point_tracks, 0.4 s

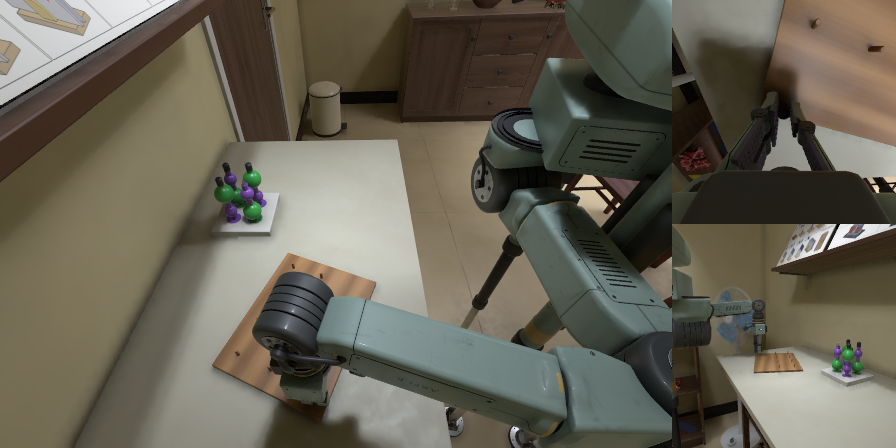R -32 265 500, 4 69 72, 11 -72 68, 14. Base. Camera 583, -4 -69 -72
0: (307.1, 359.7, 0.414)
1: (313.4, 399.3, 0.489)
2: (316.6, 376.4, 0.512)
base: (0.000, 0.000, 0.000)

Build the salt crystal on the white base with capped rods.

0: (290.6, 312.4, 0.421)
1: (299.7, 356.2, 0.499)
2: (302.8, 339.6, 0.517)
